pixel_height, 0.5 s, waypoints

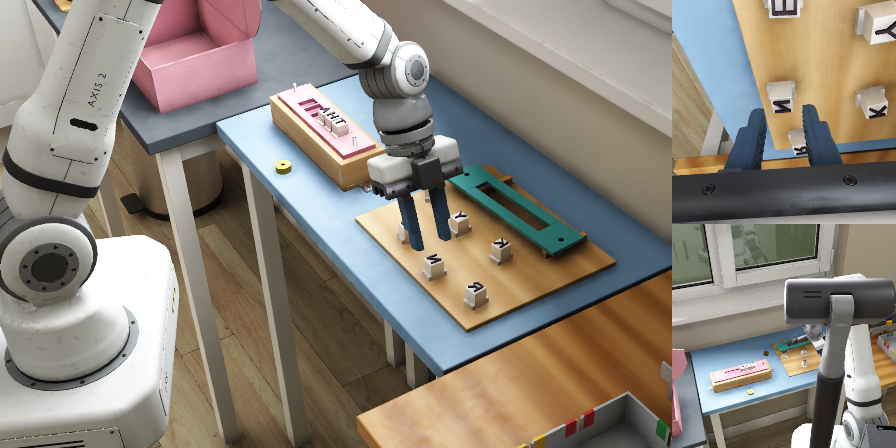R 52 811 1060, 15 95 -29, 90 -1 43, 30. Camera 877, -5 59 80, 100 9 0

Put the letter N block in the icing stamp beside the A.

R432259033
